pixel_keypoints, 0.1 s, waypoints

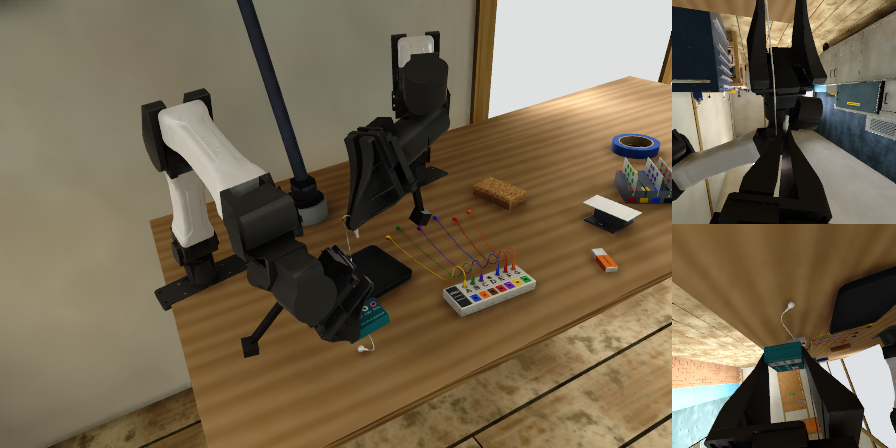R 14 153 699, 68 36 64, -45 -49 75, 44. L 25 -3 627, -70 62 -36, 58 19 -79, 5. Camera 603, -10 -84 -54

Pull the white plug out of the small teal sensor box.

R449621499517669505500635494 L575420498521498500512494494
